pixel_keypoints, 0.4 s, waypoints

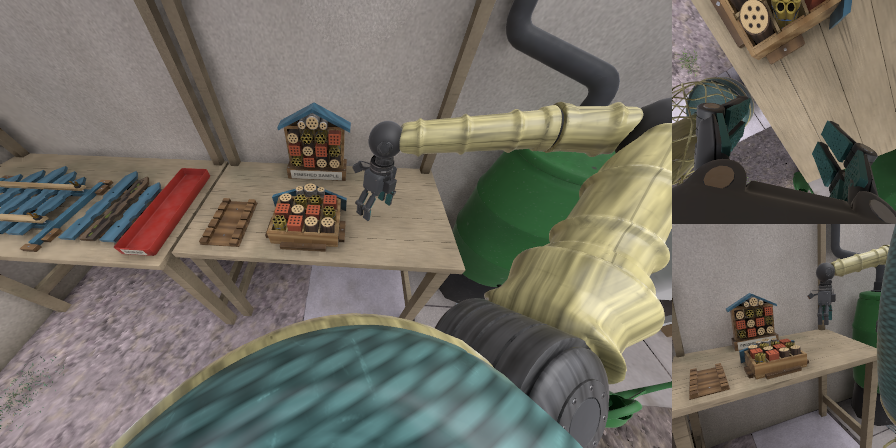R 124 -56 726, 0 65 76, 75 -50 43, 91. Head -26 49. Camera 735, 0 -65 -76

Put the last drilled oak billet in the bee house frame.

done
